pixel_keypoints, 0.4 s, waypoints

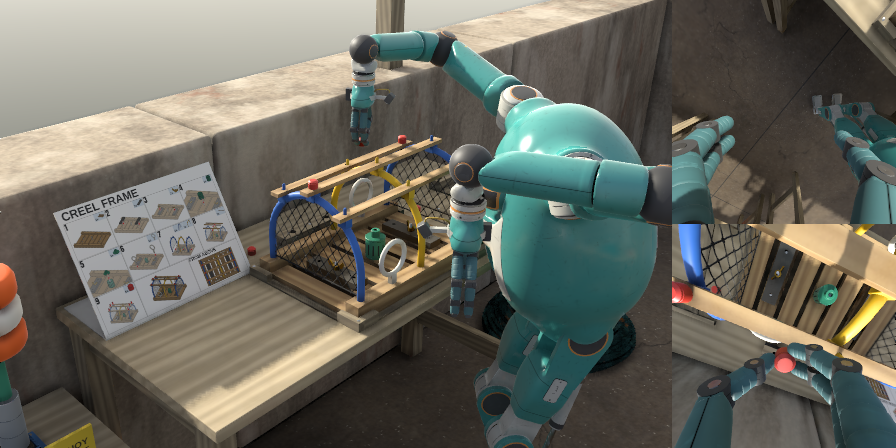R 71 -224 1962, 1 90 44, -31 42 -85, 13, tips 0 -17 145, 12 12 146, -12 14 146. L 223 116 1326, 1 90 43, 16 -43 89, 110, tips 0 65 145, 12 -63 146, -12 -63 147. Base. Camera 955, 0 -90 -44

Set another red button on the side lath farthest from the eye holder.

R519317426521386426518390431t500510496i500493497m500491497 L628504500624570498624623501t500500500i500499500m500500500
